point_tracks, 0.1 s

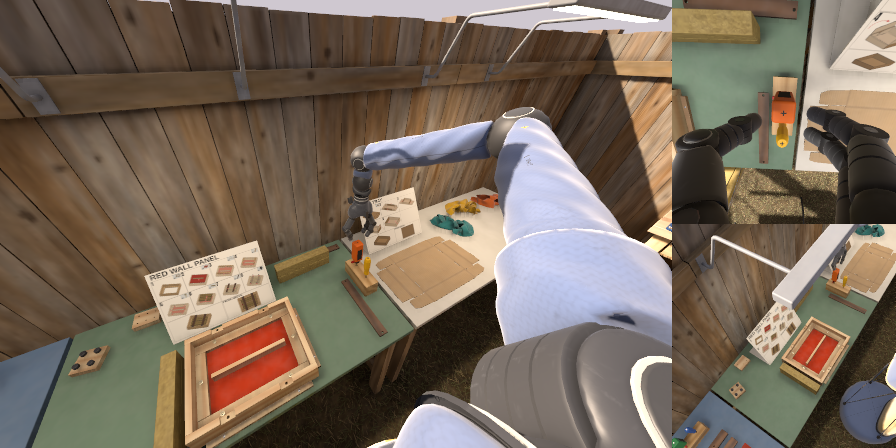R 102 45 1021, 0 80 60, 88 -29 38, 57, tips 0 -41 177, 15 39 178, -15 39 178. Base. Camera 928, 0 -80 -60
0: (359.1, 211.1, 0.948)
1: (350.2, 235.6, 1.006)
2: (364.4, 230.4, 1.036)
3: (0.000, -0.041, 0.177)
4: (0.015, 0.039, 0.178)
5: (-0.015, 0.039, 0.178)
base: (0.000, 0.000, 0.000)

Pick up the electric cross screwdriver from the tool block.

0: (358.6, 214.6, 0.957)
1: (349.9, 238.7, 1.015)
2: (364.2, 233.3, 1.044)
4: (0.015, 0.040, 0.178)
